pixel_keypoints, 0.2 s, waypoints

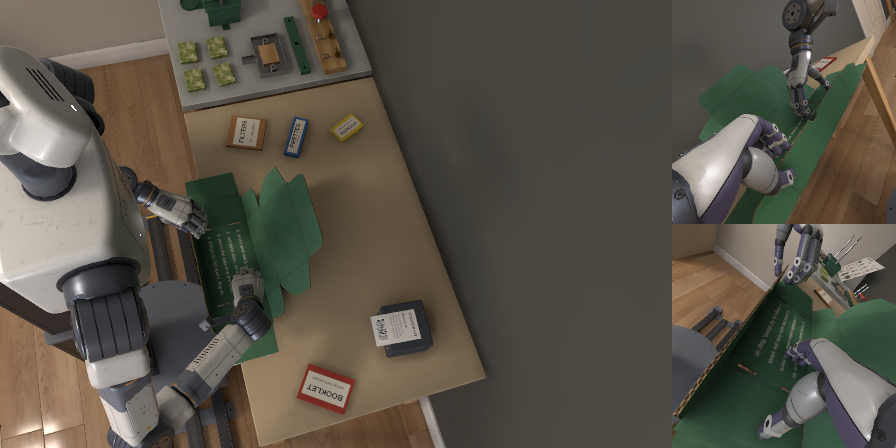R -241 193 1503, -7 36 93, -21 -92 34, 96, tips 16 -12 123, 21 106 124, 4 106 125, -13 107 121, -28 104 102. L -379 20 1506, 25 48 84, -90 -19 38, 25, tips 11 -28 124, 21 -69 125, 4 -68 126, -13 -69 122, -27 -71 109. Base. Camera 2268, 8 -39 -92

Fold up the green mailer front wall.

R404593507411643505403580506t496501500i500501500m502504500r500500500l500500500 L323473509338504509355507509t502502500i500500500m500500500l500500500 B500500500
